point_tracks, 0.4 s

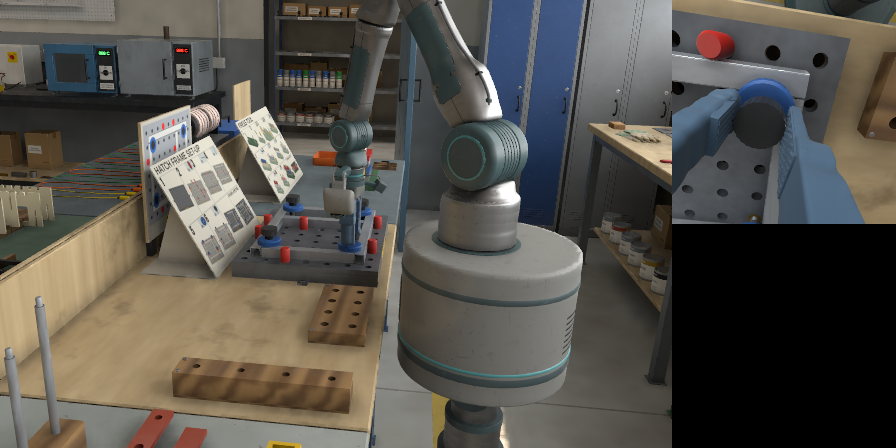R 30 34 1527, -2 95 30, -28 29 -92, 38. Base. Camera 598, 2 -95 -31
0: (348.5, 188.6, 1.490)
1: (350.5, 233.7, 1.553)
2: (344.2, 241.2, 1.500)
base: (0.000, 0.000, 0.000)

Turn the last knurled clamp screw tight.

0: (343.6, 187.2, 1.503)
1: (351.4, 234.9, 1.546)
2: (332.5, 236.2, 1.533)
